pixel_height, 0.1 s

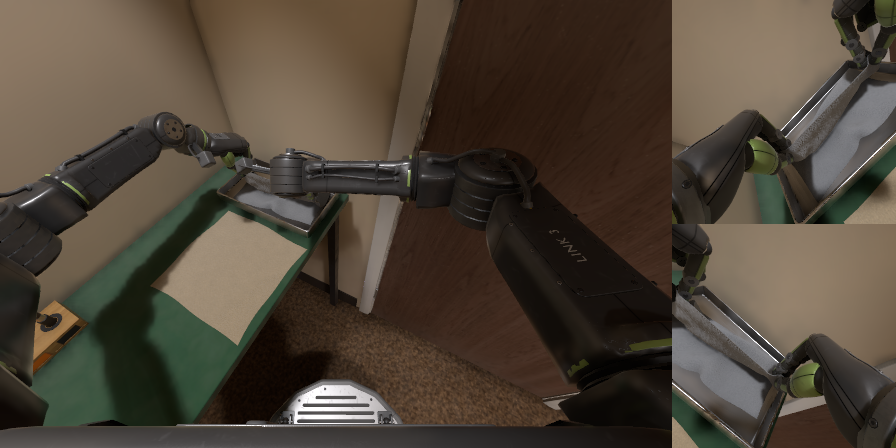R -60 480 473, 1 99 17, 27 -16 95, 0, tips 14 38 126, 24 50 126, 7 50 126, -10 42 56, -22 42 51. L -242 482 555, 7 99 13, -67 14 -73, 0, tips 14 -39 125, 24 -49 125, 6 -48 126, -10 -43 56, -22 -42 51. Base. Head 0 52. Camera 555, 0 79 61, 100 0 0

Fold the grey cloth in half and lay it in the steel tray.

R309197065498500501500t502517494i497493497m499493496r499500500l500500500 L243175063497500501500t502486495i498506498m499506496r500500500l500500500 B500500500 E499500
